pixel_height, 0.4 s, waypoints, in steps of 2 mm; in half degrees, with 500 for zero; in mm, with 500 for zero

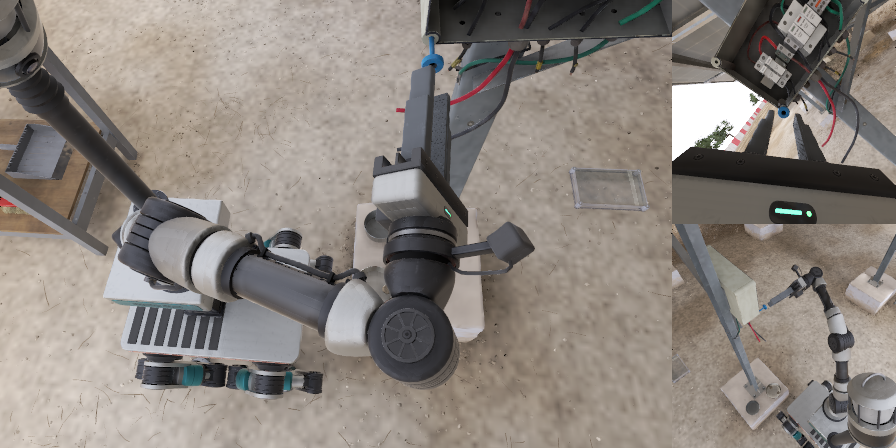R 86 380 328, 14 0 99, 50 87 -7, 35. Camera 1498, -5 91 41, 100 5 0

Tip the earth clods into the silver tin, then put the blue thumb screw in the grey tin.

R431066559500491497500
